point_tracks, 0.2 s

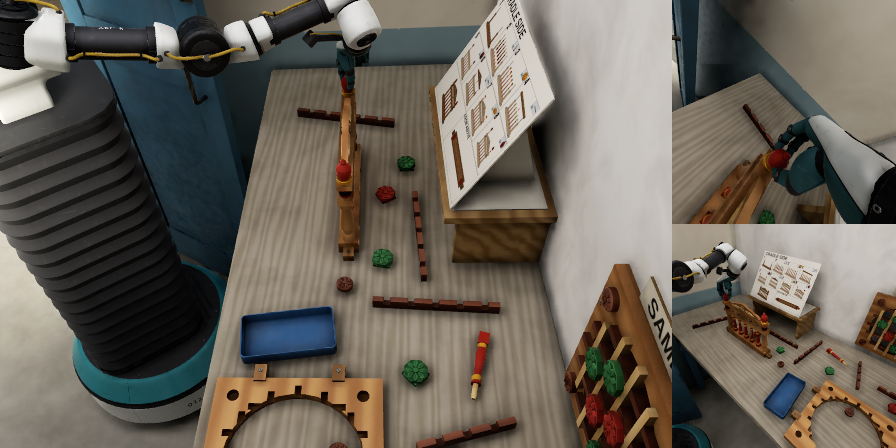R 30 -341 1387, 6 68 73, -14 -72 68, 21, tips 14 27 124, 26 65 125, 4 62 125, -10 43 56, -22 42 51. Base. Camera 1024, -6 -68 -73
0: (345.2, 33.1, 1.299)
1: (348.9, 84.2, 1.373)
2: (346.2, 74.6, 1.401)
3: (0.014, 0.027, 0.124)
4: (0.026, 0.065, 0.125)
5: (0.004, 0.062, 0.125)
6: (-0.010, 0.043, 0.056)
7: (-0.022, 0.042, 0.051)
base: (0.000, 0.000, 0.000)

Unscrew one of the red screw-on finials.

0: (344.9, 33.7, 1.299)
1: (348.3, 84.9, 1.373)
2: (347.0, 75.2, 1.401)
3: (0.014, 0.025, 0.124)
4: (0.026, 0.067, 0.125)
5: (0.004, 0.064, 0.125)
6: (-0.011, 0.043, 0.056)
7: (-0.021, 0.041, 0.051)
base: (0.000, 0.000, 0.001)
